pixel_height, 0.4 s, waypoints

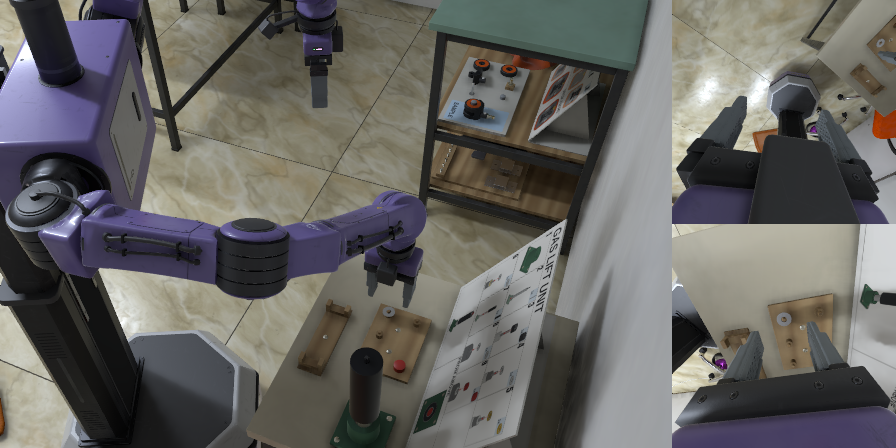R 93 1024 784, -1 100 0, 92 1 -38, 58. L -39 756 1072, 0 100 0, 6 0 -100, 94. Base. Camera 1106, -1 73 69, 100 1 0

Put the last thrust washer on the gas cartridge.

R389296067501500499500 L317084351 B500500500
